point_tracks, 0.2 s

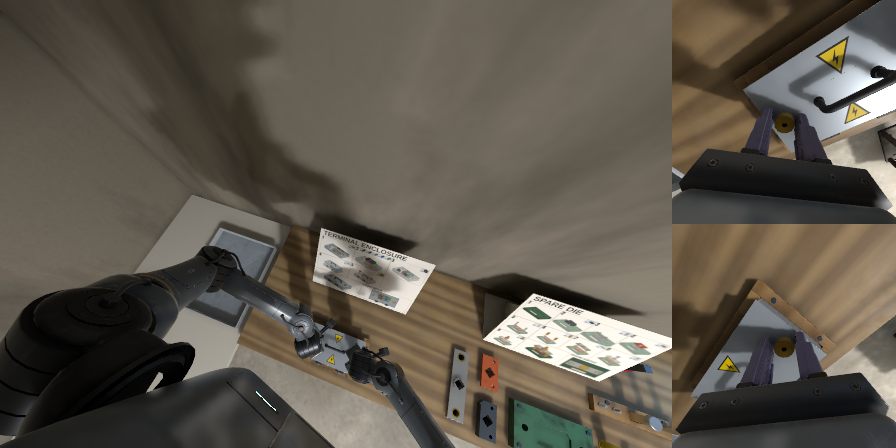R 76 498 834, 0 42 91, 51 78 -37, 32. L -85 445 858, -1 43 90, 49 79 -37, 32. Base. Camera 1017, 0 -43 -90
0: (358.3, 361.1, 0.725)
1: (351.7, 349.8, 0.843)
2: (359.3, 363.8, 0.824)
10: (310.0, 340.8, 0.749)
11: (316.0, 346.1, 0.848)
12: (309.8, 332.7, 0.867)
base: (0.000, 0.000, 0.000)

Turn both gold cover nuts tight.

0: (358.3, 360.5, 0.726)
1: (349.1, 352.3, 0.840)
2: (361.5, 360.7, 0.828)
10: (309.7, 341.1, 0.748)
11: (318.8, 343.7, 0.851)
12: (307.3, 335.6, 0.863)
